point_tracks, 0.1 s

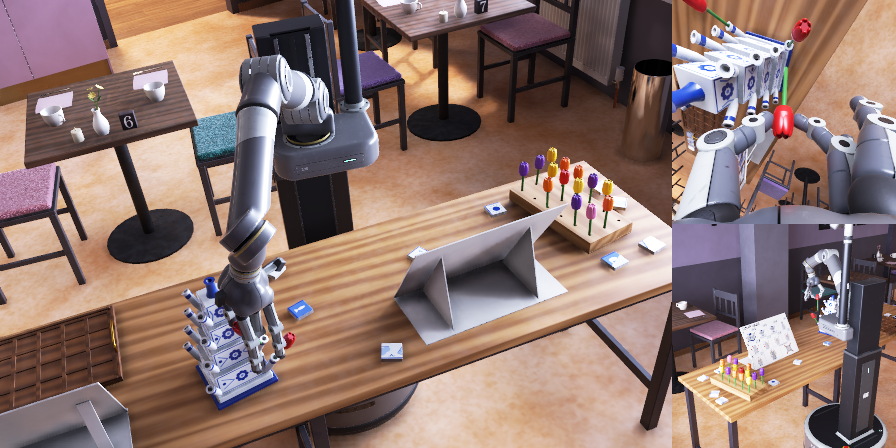R -199 217 1428, -14 71 69, 66 59 -47, 22, tips 0 -25 175, 30 95 177, 0 21 178, -30 95 176. Base. Camera 1296, -10 -79 -60
0: (242.7, 289.8, 1.345)
1: (234.1, 319.6, 1.438)
2: (246.1, 332.9, 1.418)
3: (0.000, -0.025, 0.175)
4: (0.030, 0.095, 0.177)
5: (0.000, 0.021, 0.178)
6: (-0.030, 0.095, 0.176)
base: (0.000, 0.000, 0.000)

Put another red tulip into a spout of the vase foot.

0: (218.7, 306.1, 1.335)
1: (214.0, 339.6, 1.422)
2: (223.0, 347.4, 1.410)
3: (0.000, -0.016, 0.172)
4: (0.030, 0.094, 0.177)
5: (0.000, 0.006, 0.173)
